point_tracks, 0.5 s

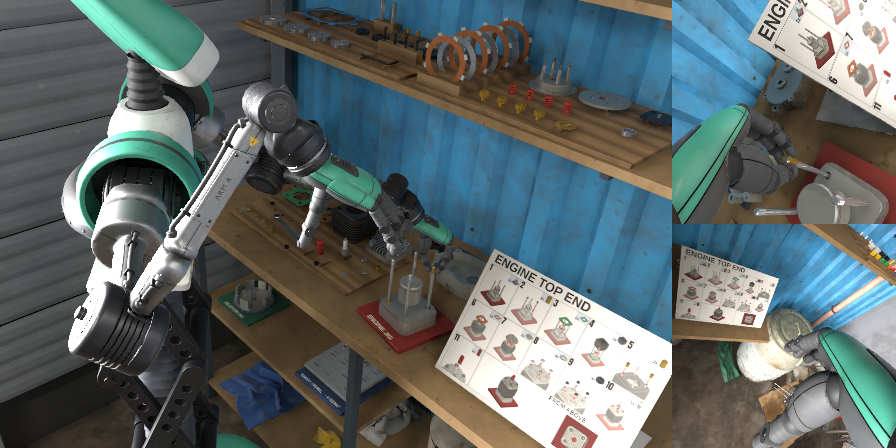R 16 20 873, -5 85 52, 99 -2 13, 96, tips 15 -12 123, 21 106 124, 4 106 125, -13 107 122, -28 104 102. L 227 100 1507, -1 83 55, -100 0 -2, 3, tips 15 -38 125, 24 -57 125, 7 -55 126, -10 -42 59, -22 -40 53. Base. Camera 1038, 5 -85 -52
0: (352.3, 157.7, 0.810)
1: (303.9, 239.1, 0.865)
2: (388.8, 236.7, 0.880)
3: (0.015, -0.012, 0.123)
4: (0.021, 0.106, 0.124)
5: (0.004, 0.106, 0.125)
6: (-0.013, 0.107, 0.122)
7: (-0.028, 0.104, 0.102)
10: (437.2, 222.7, 1.441)
11: (427.2, 265.6, 1.507)
12: (437.2, 265.7, 1.508)
13: (0.015, -0.038, 0.125)
14: (0.024, -0.057, 0.125)
15: (0.007, -0.055, 0.126)
16: (-0.010, -0.042, 0.059)
17: (-0.022, -0.040, 0.053)
base: (0.000, 0.000, 0.000)

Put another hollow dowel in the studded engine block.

0: (352.3, 157.6, 0.810)
1: (304.0, 239.0, 0.865)
2: (388.8, 236.6, 0.881)
10: (435.2, 235.6, 1.459)
11: (426.1, 277.5, 1.525)
12: (434.6, 277.5, 1.525)
13: (0.015, -0.045, 0.123)
14: (0.024, -0.055, 0.124)
15: (0.007, -0.053, 0.125)
17: (-0.021, -0.040, 0.053)
